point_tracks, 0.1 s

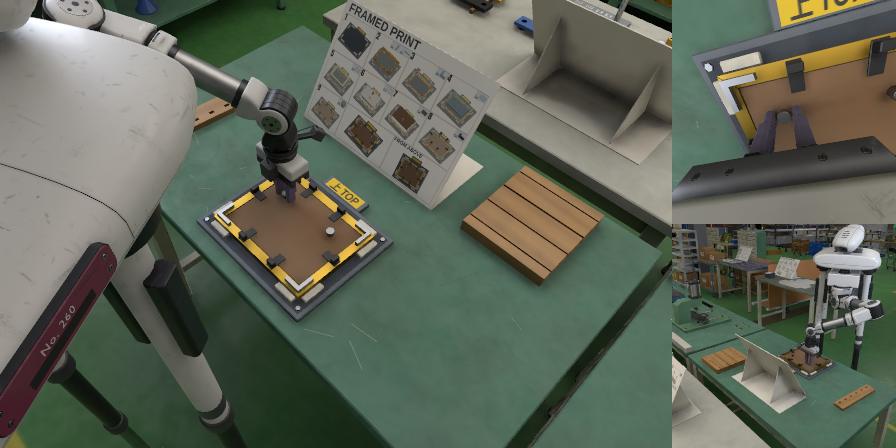R -109 -68 1167, 0 61 79, 69 57 -44, 23. Base. Camera 931, 1 -61 -80
0: (280.3, 151.7, 1.072)
1: (278.1, 186.1, 1.176)
2: (291.2, 197.1, 1.157)
base: (0.000, 0.000, 0.000)

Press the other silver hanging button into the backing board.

0: (280.2, 151.7, 1.072)
1: (277.3, 185.6, 1.177)
2: (291.7, 197.7, 1.156)
